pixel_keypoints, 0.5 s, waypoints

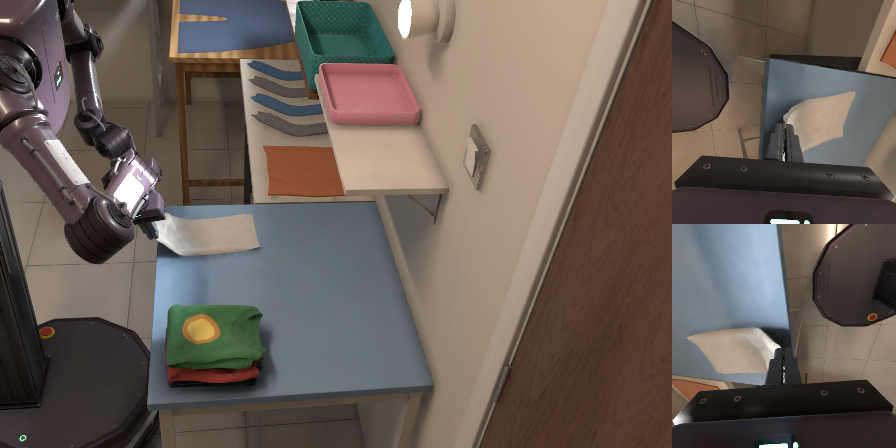R -443 23 1700, 11 57 82, -99 17 1, 2. L -452 -44 1789, 38 72 57, 91 -41 -9, 3. Base. Camera 1203, 9 -77 -63

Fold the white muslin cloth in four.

R319449494338493494327497493 L316398494341454495330459494 B500500500
